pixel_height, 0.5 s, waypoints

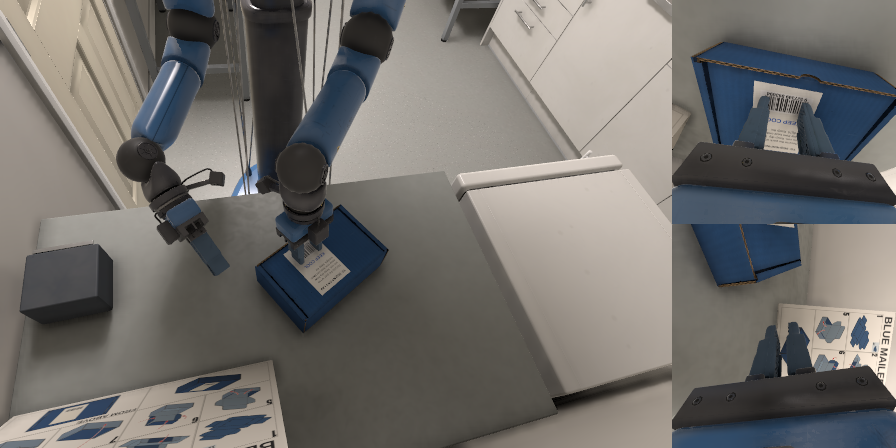R -133 642 286, 61 47 -64, 33 -88 -34, 13. L 25 668 343, 10 99 -10, 72 0 69, 36. Base. Camera 756, 10 85 52, 99 -12 0

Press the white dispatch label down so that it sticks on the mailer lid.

R204264133500500500557 L332218147481504502532 B500500500
